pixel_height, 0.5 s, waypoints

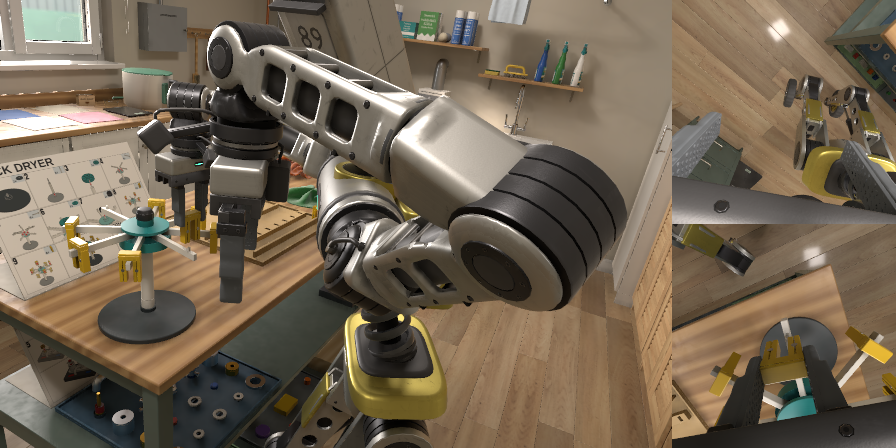R -230 351 836, 0 100 1, -59 1 -81, 35. L -75 243 469, 0 100 0, -4 0 100, 110. Base. Camera 631, 4 37 93, 99 -11 0

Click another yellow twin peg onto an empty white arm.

R188224264499500500490 L240261388500500500500
